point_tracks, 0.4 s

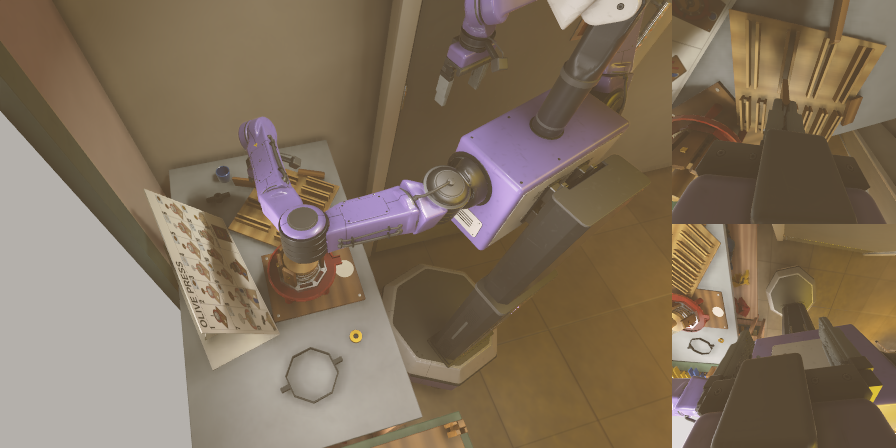R 283 -311 957, -2 52 86, 83 -46 30, 94. L -190 -100 1172, -1 55 84, 38 -77 51, 8. Base. Camera 1085, 2 -52 -86
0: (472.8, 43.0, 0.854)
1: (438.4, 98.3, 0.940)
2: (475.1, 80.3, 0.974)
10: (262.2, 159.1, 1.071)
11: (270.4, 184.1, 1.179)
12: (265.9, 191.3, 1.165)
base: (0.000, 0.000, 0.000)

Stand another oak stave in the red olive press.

0: (472.8, 43.0, 0.854)
1: (438.3, 98.3, 0.940)
2: (475.0, 80.3, 0.974)
10: (267.8, 156.8, 1.047)
11: (275.1, 183.5, 1.153)
12: (271.7, 188.8, 1.143)
